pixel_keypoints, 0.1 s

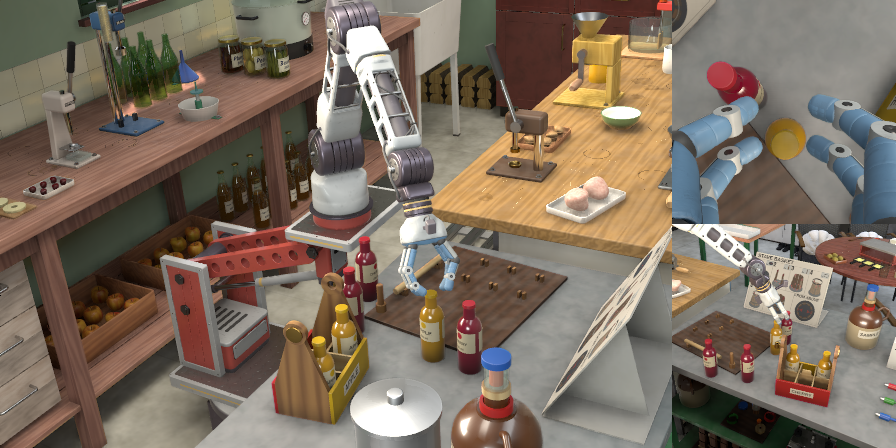R 199 129 1796, 18 98 -2, -97 18 -17, 37, tips 18 -27 146, 18 27 146, -18 26 147, -18 -27 147. Base. Camera 1110, -8 -89 -44

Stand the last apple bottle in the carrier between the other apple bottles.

R584518504606600504584607505t500505500i500495500m500495500r500505500 B500500500
